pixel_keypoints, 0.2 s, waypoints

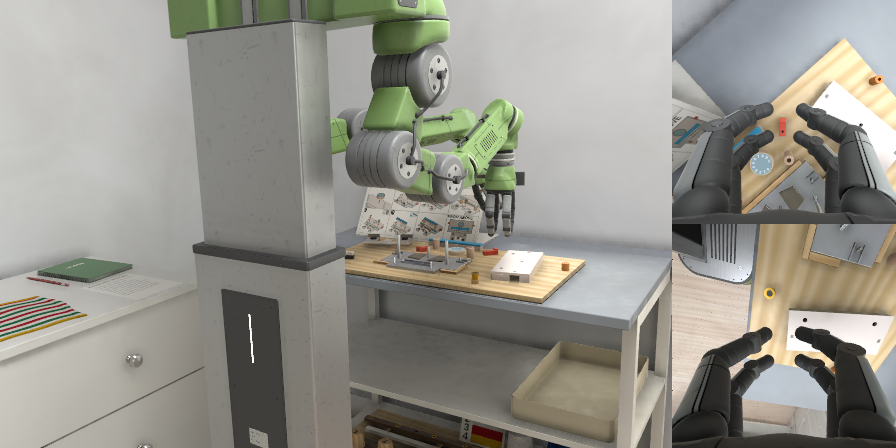R 384 11 1511, 4 98 21, 36 -21 91, 25, tips 18 -20 147, 18 20 146, -18 20 146, -18 -20 146. L 436 -41 1754, 44 86 26, 20 19 -96, 24, tips 18 21 146, 18 -20 146, -18 -20 146, -18 20 146. Base. Camera 485, -5 -98 -21

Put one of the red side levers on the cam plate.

R663429500661509498663502502t500500500i500500500m500500500r500500500 L644436504664496502656491506t500500500i500499500m500499500r500500500 B500500500
